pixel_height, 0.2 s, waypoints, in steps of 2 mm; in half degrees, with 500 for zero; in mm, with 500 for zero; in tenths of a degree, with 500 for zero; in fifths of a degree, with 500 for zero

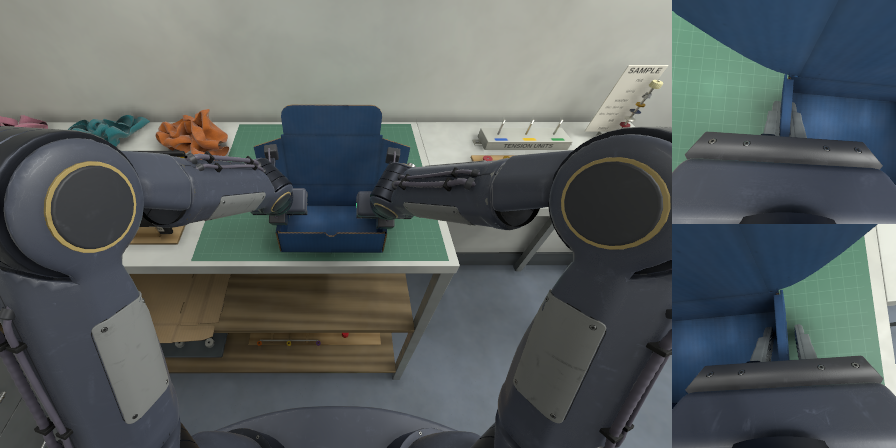R 97 535 498, 0 83 55, 100 1 -1, 30. L -113 536 507, 0 84 55, 100 0 0, 9. Base. Head 0 49. Camera 1379, 0 75 66, 100 0 0

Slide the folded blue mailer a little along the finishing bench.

R380211431488514513510 L285209421503499500491 B500500500 E499500
